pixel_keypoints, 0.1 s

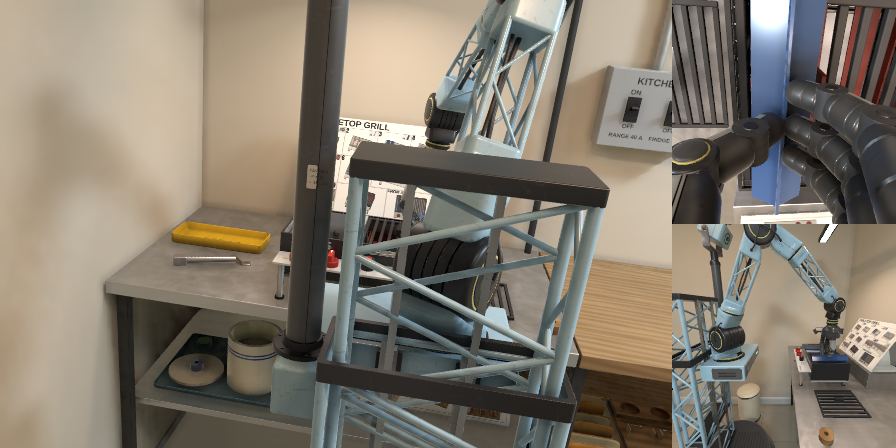R 212 -10 1524, -17 92 35, -97 -22 10, 0, tips 0 -11 175, 30 10 178, 0 9 178, -30 9 178. Base. Camera 671, 8 -94 -33

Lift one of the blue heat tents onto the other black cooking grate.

R593426500587494500577491500t500496500i500503500m500503500r500504500 B500500500
